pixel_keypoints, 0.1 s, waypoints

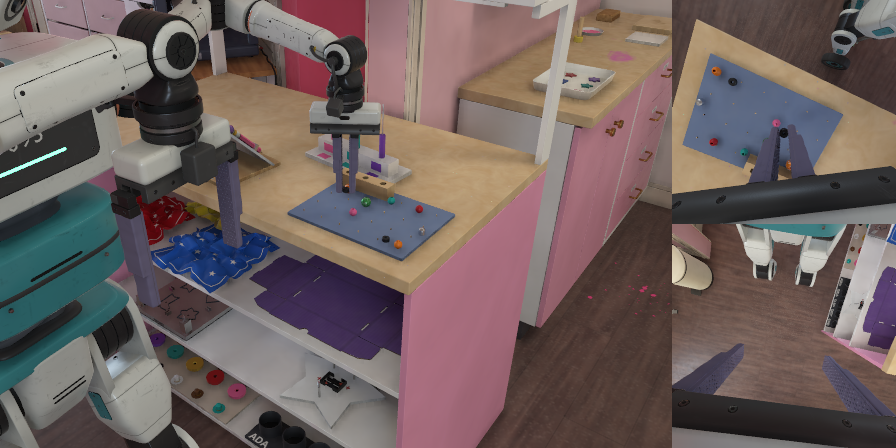R -169 47 749, 1 85 52, 55 -44 71, 128. L 20 -77 1251, 1 85 52, -100 -4 8, 14. Base. Camera 665, -1 -85 -52

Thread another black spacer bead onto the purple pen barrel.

R343422500 L522306521514390520528391520 B500500500
